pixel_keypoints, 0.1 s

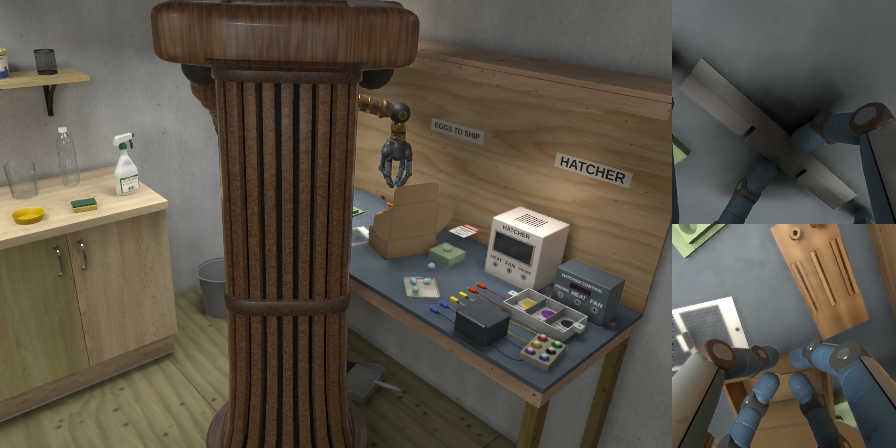R 235 -167 2315, -3 91 42, 83 25 -49, 22, tips 0 -21 179, 21 0 179, 0 21 179, -20 0 179. L -136 -42 2511, -3 91 42, -58 33 -75, 27, tips 0 23 163, 135 0 166, 0 -23 163, -134 0 168. Base. Camera 1858, 3 -91 -42

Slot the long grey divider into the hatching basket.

R559394500553435499561437501t500500500i500500500m500500500r500500500 L469446500466487502471483498t500495497i493500504m500507496r504500503 B500500500
